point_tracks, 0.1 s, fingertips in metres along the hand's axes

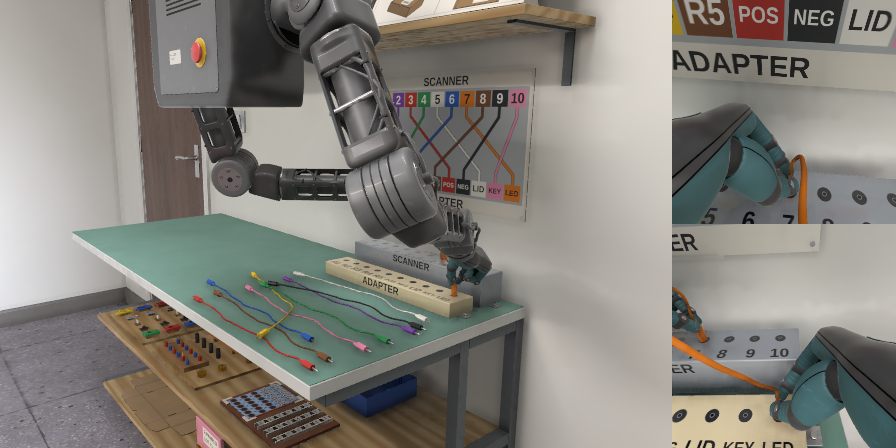R 266 125 1245, -23 69 68, 92 -8 39, 0, tips 16 37 124, 16 55 126, 7 44 67, -10 42 59. L 262 51 1409, 48 87 -13, -53 17 -83, 0, tips 16 -37 124, 17 -54 126, 7 -44 66, -10 -41 59. Base. Camera 444, 0 -98 -20
0: (477.1, 242.9, 1.164)
1: (451.6, 279.9, 1.242)
2: (459.2, 278.8, 1.249)
3 thumb: (0.016, 0.037, 0.124)
4 index: (0.016, 0.055, 0.126)
5 middle: (0.007, 0.044, 0.067)
6 ring: (-0.010, 0.042, 0.059)
10: (415.6, 202.2, 1.425)
11: (438.2, 244.3, 1.401)
12: (441.2, 242.7, 1.417)
13 thumb: (0.016, -0.037, 0.124)
14 index: (0.017, -0.054, 0.126)
15 middle: (0.007, -0.044, 0.066)
16 ring: (-0.010, -0.041, 0.059)
base: (0.000, 0.000, 0.000)

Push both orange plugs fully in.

0: (477.5, 241.3, 1.160)
1: (449.7, 278.9, 1.235)
2: (461.8, 277.2, 1.248)
3 thumb: (0.015, 0.027, 0.124)
4 index: (0.015, 0.067, 0.125)
5 middle: (0.007, 0.043, 0.070)
6 ring: (-0.010, 0.041, 0.065)
10: (415.0, 200.2, 1.424)
11: (436.5, 242.8, 1.394)
12: (441.4, 240.3, 1.421)
13 thumb: (0.015, -0.027, 0.124)
14 index: (0.015, -0.067, 0.125)
15 middle: (0.007, -0.043, 0.074)
16 ring: (-0.010, -0.040, 0.065)
